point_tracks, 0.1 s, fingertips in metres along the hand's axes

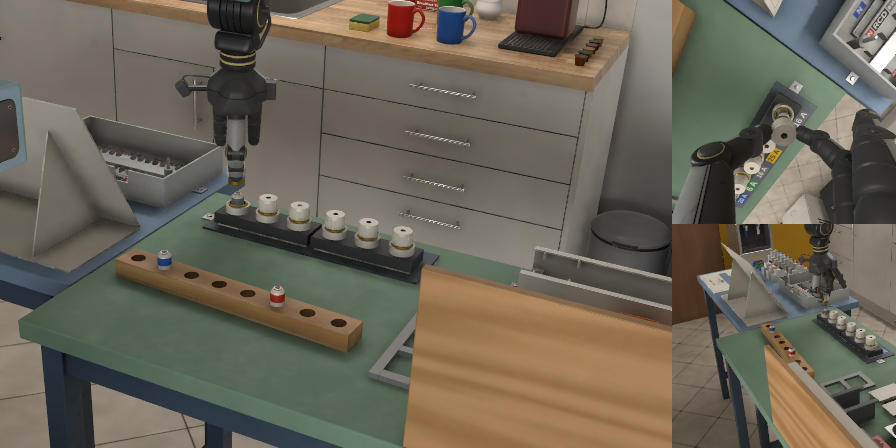R -175 -109 1657, -6 87 49, -7 -49 87, 28, tips 0 -27 175, 30 102 174, 0 24 177, -30 105 172. Camera 742, 5 -90 -43
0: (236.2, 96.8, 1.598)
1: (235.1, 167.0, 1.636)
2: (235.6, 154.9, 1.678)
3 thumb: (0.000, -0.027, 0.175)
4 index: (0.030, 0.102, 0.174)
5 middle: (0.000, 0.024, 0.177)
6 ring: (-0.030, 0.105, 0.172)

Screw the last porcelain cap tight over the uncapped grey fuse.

0: (237.9, 103.1, 1.607)
1: (237.5, 170.8, 1.652)
2: (236.8, 162.2, 1.681)
3 thumb: (0.000, -0.016, 0.172)
4 index: (0.030, 0.108, 0.170)
5 middle: (0.000, 0.008, 0.172)
